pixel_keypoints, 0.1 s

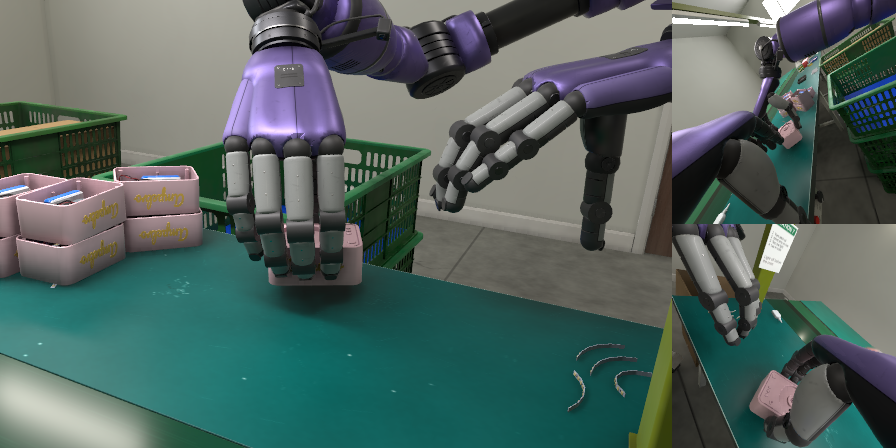R -20 25 739, 5 93 35, 5 35 -94, 76, tips 26 28 217, 36 131 219, 7 131 219, -22 131 213, -48 128 191. L 227 -16 726, -31 90 30, 95 28 15, 168, tips 26 19 216, 37 -182 218, 7 -183 219, -22 -184 213, -49 -181 180. Camera 1075, 4 -94 -33

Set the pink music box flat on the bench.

R477400499481525487482561505t500523496i500487498m500493499r500498500l500500500 L725340500751511500613446500
